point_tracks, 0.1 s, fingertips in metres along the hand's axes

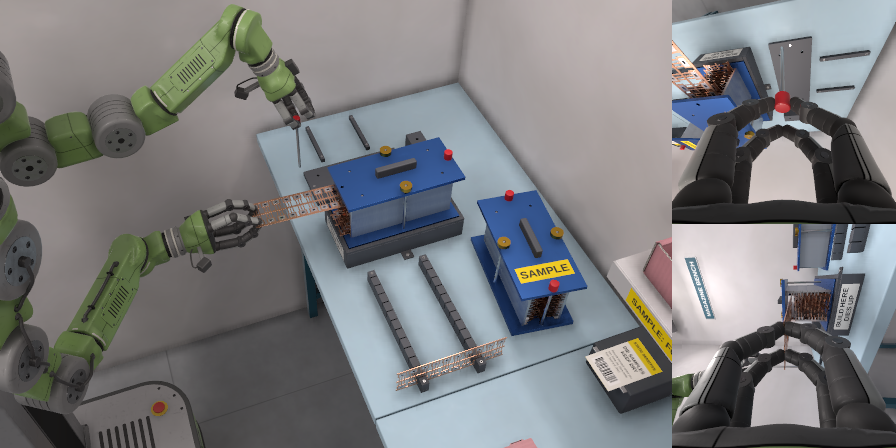R -168 -14 1486, 94 -31 15, 9 64 77, 0, tips 19 -4 145, 18 6 145, -18 6 145, -18 -5 145. L -72 -235 1560, 44 53 72, -17 -74 65, 12, tips 19 12 146, 18 -16 146, -18 -6 146, -18 4 146. Base. Camera 1278, -3 -65 -76
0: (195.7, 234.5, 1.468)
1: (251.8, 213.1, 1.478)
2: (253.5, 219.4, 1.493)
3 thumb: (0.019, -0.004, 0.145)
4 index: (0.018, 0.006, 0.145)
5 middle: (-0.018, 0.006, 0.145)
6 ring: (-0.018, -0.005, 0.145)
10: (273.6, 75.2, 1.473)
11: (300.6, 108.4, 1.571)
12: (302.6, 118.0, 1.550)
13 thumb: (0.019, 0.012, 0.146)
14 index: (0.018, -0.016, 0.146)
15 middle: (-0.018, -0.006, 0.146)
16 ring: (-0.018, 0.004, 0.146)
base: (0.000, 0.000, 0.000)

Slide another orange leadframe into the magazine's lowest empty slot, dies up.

0: (215.6, 230.2, 1.474)
1: (271.6, 209.7, 1.488)
2: (272.8, 216.2, 1.503)
3 thumb: (0.019, 0.022, 0.126)
4 index: (0.018, -0.032, 0.116)
5 middle: (-0.018, -0.034, 0.113)
6 ring: (-0.018, 0.033, 0.116)
10: (273.5, 75.2, 1.473)
11: (300.9, 110.2, 1.566)
12: (302.2, 116.2, 1.554)
13 thumb: (0.019, -0.001, 0.140)
14 index: (0.017, 0.003, 0.138)
15 middle: (-0.018, 0.012, 0.136)
16 ring: (-0.018, -0.015, 0.136)
